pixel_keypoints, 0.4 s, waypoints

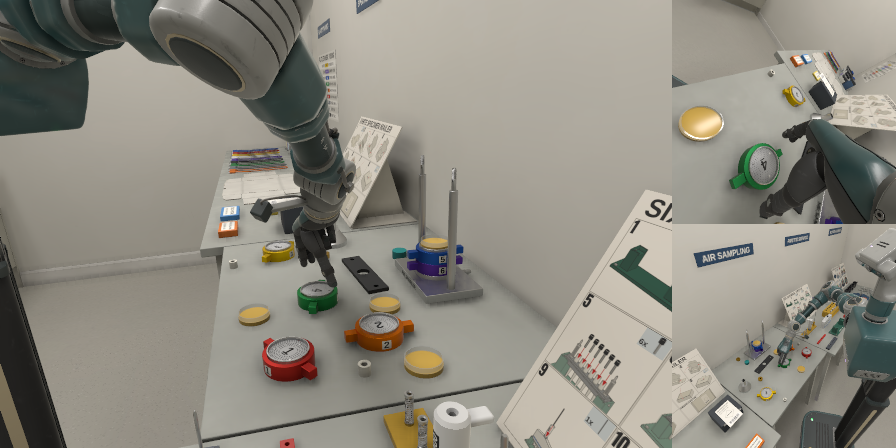R -32 81 797, 21 90 37, -42 -26 87, 96, tips 15 -10 123, 24 102 126, 7 104 125, -10 41 66, -22 40 60. Base. Camera 388, -5 -95 -31

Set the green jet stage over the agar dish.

R463478498493586500466553498t500500500i500501499m500500500l500500500 B500500500
